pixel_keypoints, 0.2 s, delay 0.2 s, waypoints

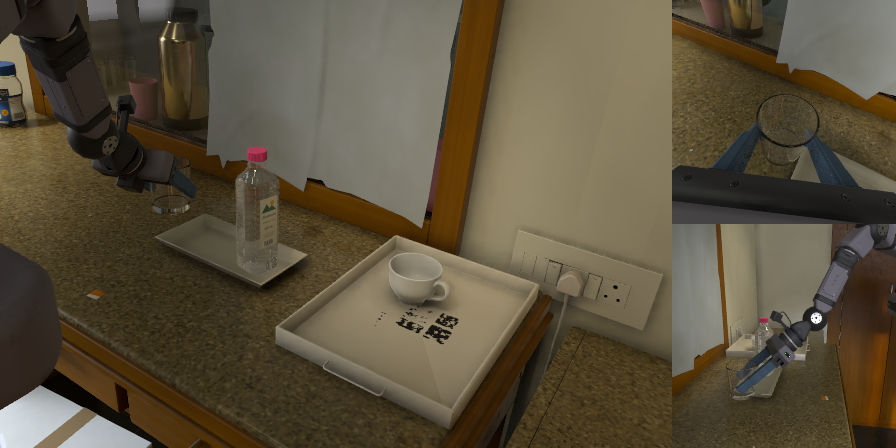R -316 -69 1124, 14 22 96, 97 15 -18, 75. Camera 550, 6 -89 -45

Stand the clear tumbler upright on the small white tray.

R311418482327443485366456477
